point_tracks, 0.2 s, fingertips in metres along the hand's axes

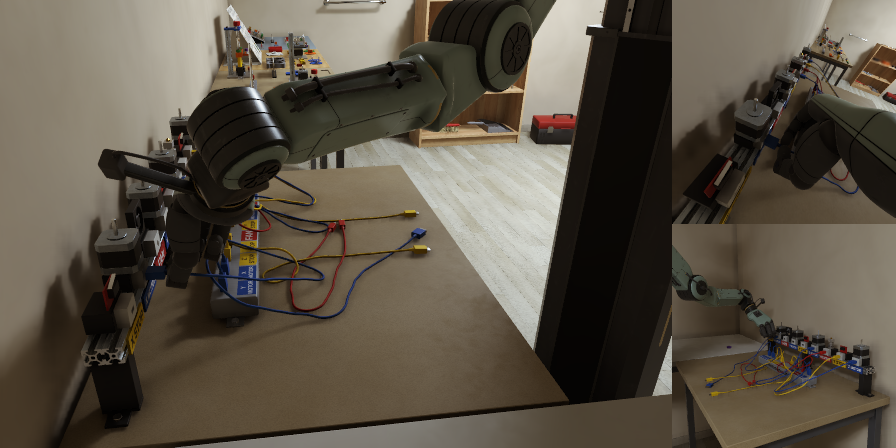R -194 63 649, -33 86 40, -15 -46 88, 0, tips 22 44 128, 25 64 131, 8 53 89, -13 48 79. Base. Camera 434, -1 -90 -43
0: (198.3, 187.6, 0.602)
1: (175.1, 278.9, 0.640)
2: (177.0, 270.0, 0.658)
3 thumb: (0.022, 0.044, 0.128)
4 index: (0.025, 0.064, 0.131)
5 middle: (0.008, 0.053, 0.089)
6 ring: (-0.013, 0.048, 0.079)
base: (0.000, 0.000, 0.000)

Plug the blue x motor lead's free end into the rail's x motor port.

0: (197.7, 187.8, 0.601)
1: (174.6, 279.2, 0.640)
2: (176.5, 270.3, 0.658)
3 thumb: (0.022, 0.048, 0.128)
4 index: (0.025, 0.063, 0.131)
6 ring: (-0.014, 0.049, 0.079)
